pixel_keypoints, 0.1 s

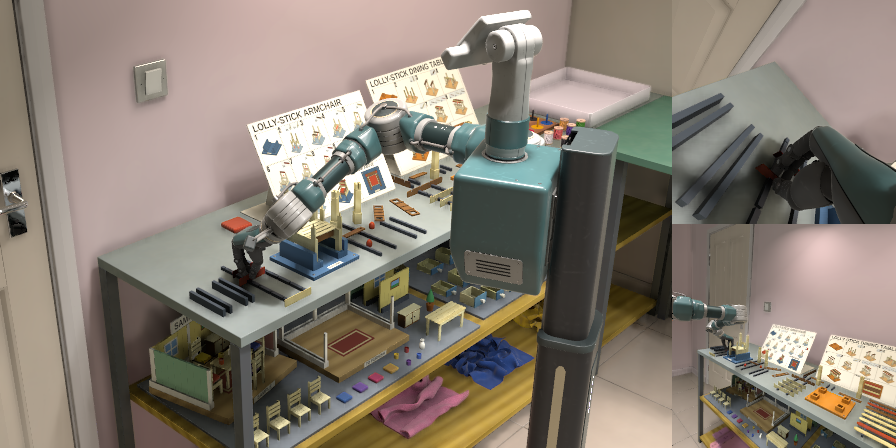R -189 106 2120, -2 81 58, -79 -37 49, 0, tips 15 40 124, 24 53 126, 6 53 125, -10 40 64, -21 40 57. Base. Camera 1037, 1 -90 -43

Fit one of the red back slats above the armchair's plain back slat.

R412505500417574500410569500t502514495i498492497m499493497r500500497l501501498 B500500500
